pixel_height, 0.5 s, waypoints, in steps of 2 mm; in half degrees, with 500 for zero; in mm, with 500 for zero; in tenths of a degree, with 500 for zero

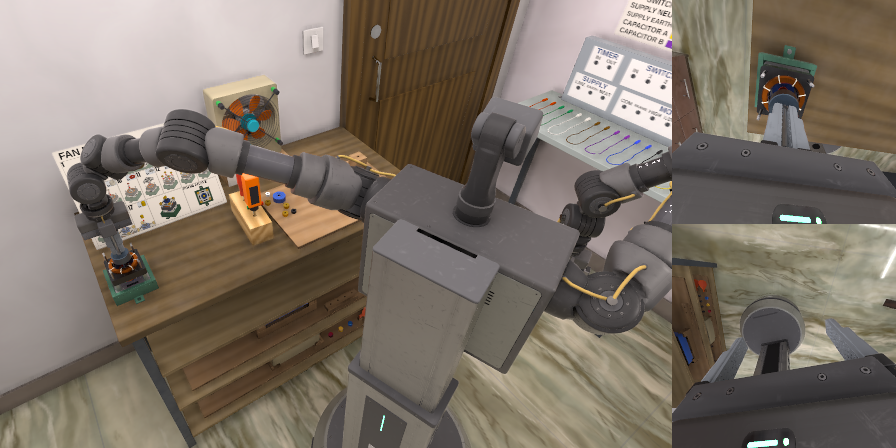R 581 848 727, 0 100 0, 81 0 -58, 110. L -545 797 766, 0 100 0, 84 0 54, 8. Base. Camera 1762, 2 67 74, 100 -2 0

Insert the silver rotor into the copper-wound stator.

R548278457 L121257462500500500492 B500500500
